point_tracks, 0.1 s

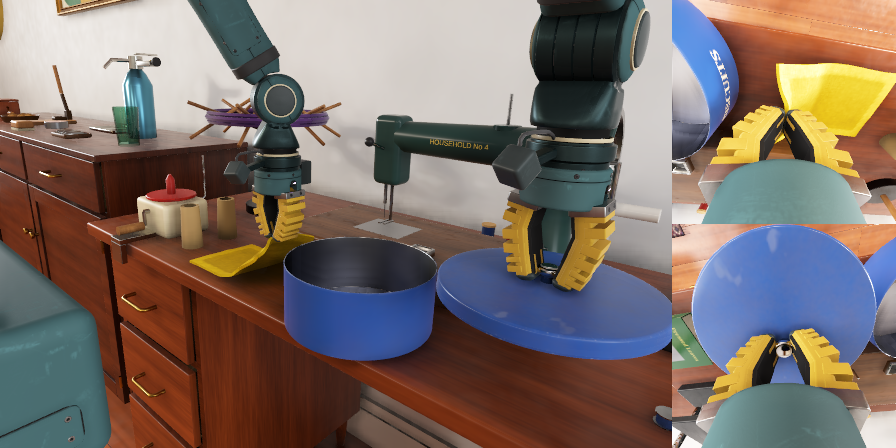R 197 41 422, -2 96 29, -75 -21 63, 14. L -89 11 704, -2 96 29, -74 -21 64, 1. Camera 299, 2 -96 -29
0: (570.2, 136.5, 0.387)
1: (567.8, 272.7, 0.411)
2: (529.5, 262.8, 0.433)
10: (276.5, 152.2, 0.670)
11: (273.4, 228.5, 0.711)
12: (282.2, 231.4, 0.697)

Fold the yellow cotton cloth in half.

0: (570.1, 136.0, 0.387)
1: (561.6, 270.6, 0.414)
2: (535.4, 263.9, 0.429)
10: (267.9, 151.7, 0.683)
11: (265.2, 226.7, 0.724)
12: (274.0, 229.6, 0.710)
